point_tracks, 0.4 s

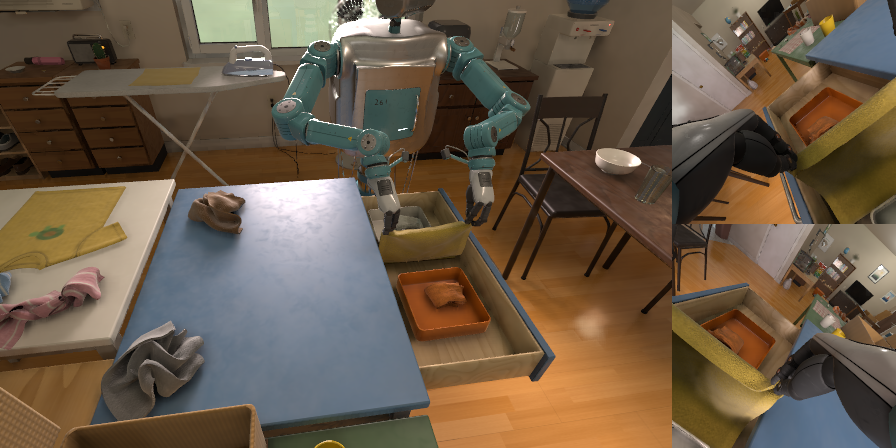R 141 9 939, 8 77 64, 14 62 -77, 0, tips 11 43 124, 21 47 125, 2 52 126. L 365 -11 966, -7 78 62, -14 -62 77, 0, tips 14 -41 125, 21 -46 124, 5 -53 126. Base. Camera 785, 1 -78 -63
0: (388.9, 189.1, 0.862)
1: (387.2, 224.2, 0.947)
2: (389.2, 229.0, 0.931)
3: (0.011, 0.043, 0.124)
4: (0.021, 0.047, 0.125)
5: (0.002, 0.052, 0.126)
10: (483.6, 181.4, 0.891)
11: (467.4, 216.8, 0.973)
12: (470.6, 221.4, 0.958)
13: (0.014, -0.041, 0.125)
14: (0.021, -0.046, 0.124)
15: (0.005, -0.053, 0.126)
base: (0.000, 0.000, 0.000)

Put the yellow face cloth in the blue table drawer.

0: (390.5, 198.5, 0.856)
1: (388.7, 233.1, 0.940)
2: (390.7, 238.0, 0.925)
3: (0.021, 0.082, 0.102)
4: (0.018, 0.025, 0.111)
5: (0.005, 0.037, 0.118)
10: (485.9, 190.5, 0.885)
11: (469.4, 225.4, 0.967)
12: (472.6, 230.1, 0.952)
13: (0.021, -0.082, 0.101)
14: (0.018, -0.023, 0.111)
15: (0.005, -0.037, 0.117)
